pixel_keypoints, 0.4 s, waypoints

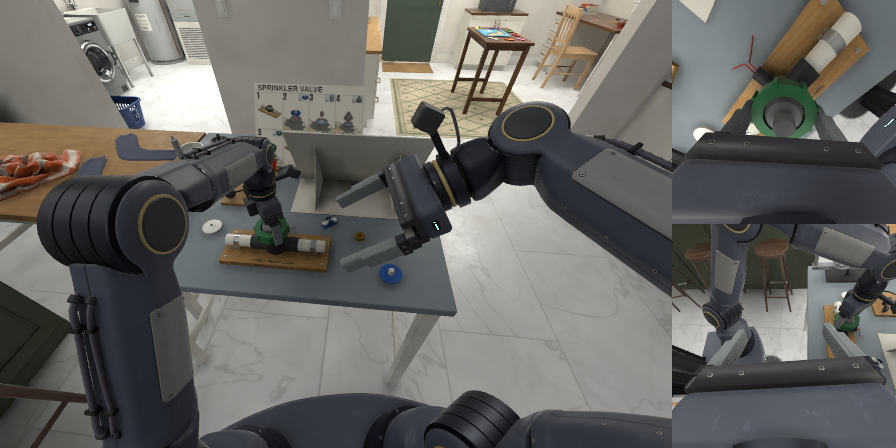R 17 5 366, -84 40 35, -4 -71 70, 110. L -170 13 697, 0 70 71, 51 61 -60, 83. Base. Head -6 46. Camera 605, 0 -70 -72

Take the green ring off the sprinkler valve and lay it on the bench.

R595446499516561500508459500 L420417418437495432425464426 B500500500
